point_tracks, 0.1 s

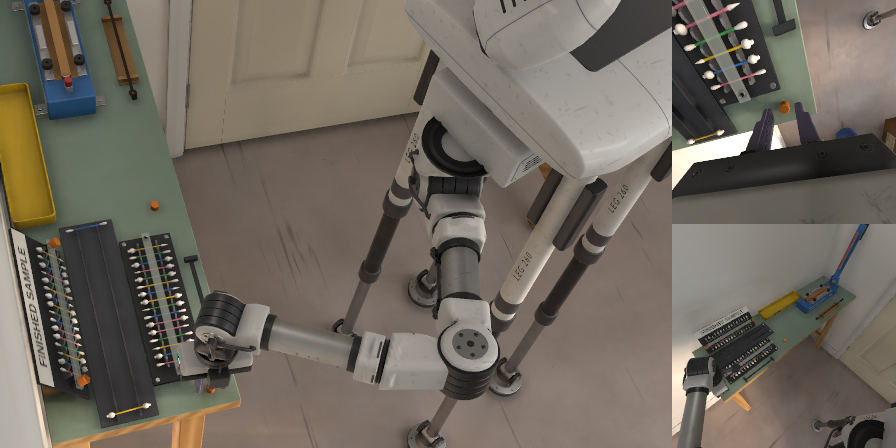R -205 260 1734, -16 53 83, 96 -11 26, 30. Camera 2441, 15 -54 -83
0: (214.8, 349.7, 1.634)
1: (194.8, 383.8, 1.727)
2: (225.0, 379.1, 1.740)

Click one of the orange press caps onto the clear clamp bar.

0: (214.9, 353.1, 1.645)
1: (195.0, 386.9, 1.739)
2: (225.0, 382.2, 1.752)
